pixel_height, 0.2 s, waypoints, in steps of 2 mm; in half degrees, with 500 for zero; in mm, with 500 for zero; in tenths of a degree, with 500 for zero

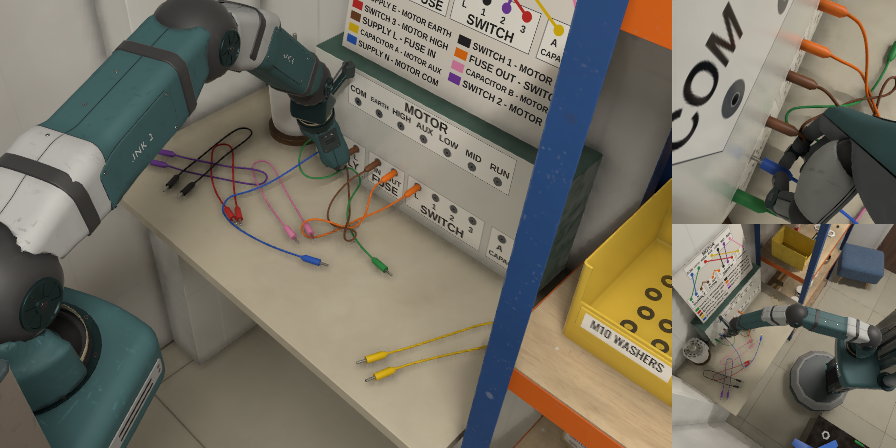R -10 844 1077, -18 64 75, 45 73 -52, 0, tips 17 36 106, 18 56 109, 7 45 63. Base. Camera 1717, 1 70 72, 100 -1 0

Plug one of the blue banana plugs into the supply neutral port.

R325147437500500500500t502518489i505481486m500500500 B500500500
